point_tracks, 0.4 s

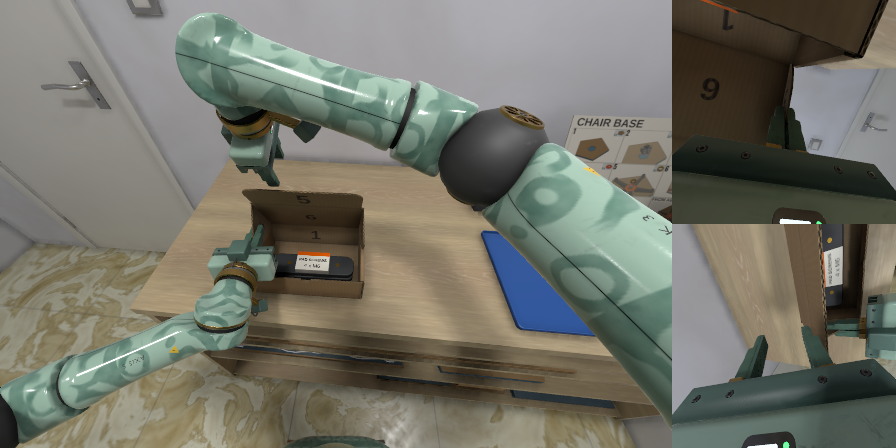R -112 -105 458, 3 30 95, -7 95 -30, 48. L -171 17 546, 0 -61 79, -100 3 3, 2. Base. Head 0 48. Camera 564, 0 -67 -74
0: (250.7, 120.1, 0.344)
1: (276.5, 149.7, 0.468)
2: (271.2, 182.7, 0.448)
10: (239.4, 272.9, 0.451)
11: (251.3, 230.8, 0.546)
12: (261.4, 230.5, 0.545)
base: (0.000, 0.000, 0.000)
head: (0.001, 0.836)

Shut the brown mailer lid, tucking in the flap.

0: (250.8, 124.3, 0.342)
1: (276.5, 152.7, 0.467)
2: (271.3, 185.9, 0.446)
10: (239.7, 272.9, 0.451)
11: (251.9, 231.1, 0.547)
12: (261.0, 230.8, 0.547)
